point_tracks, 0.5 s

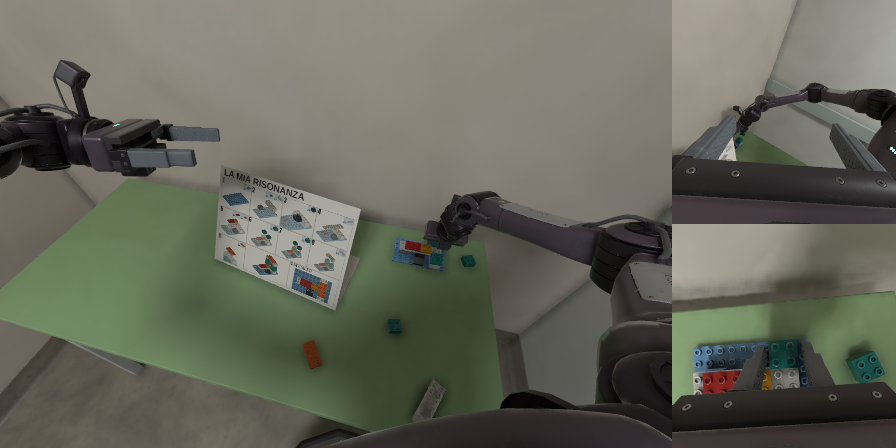R 321 56 896, 10 30 95, 97 19 -16, 40. L -199 -116 416, 100 0 10, 9 51 -85, 110. Base. Head -16 48. Camera 751, 0 -66 -75
0: (447.0, 230.2, 0.782)
1: (426.9, 238.7, 0.901)
2: (446.6, 242.5, 0.891)
10: (111.0, 142.0, 0.404)
11: (182.4, 158.1, 0.361)
12: (211.5, 133.2, 0.472)
base: (0.000, 0.000, 0.000)
head: (-0.279, 0.839)

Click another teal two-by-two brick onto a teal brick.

0: (448.7, 224.2, 0.757)
1: (427.7, 233.7, 0.876)
2: (447.9, 237.5, 0.866)
10: (111.1, 142.0, 0.404)
11: (182.5, 158.1, 0.361)
12: (211.6, 133.1, 0.472)
base: (0.000, 0.000, -0.001)
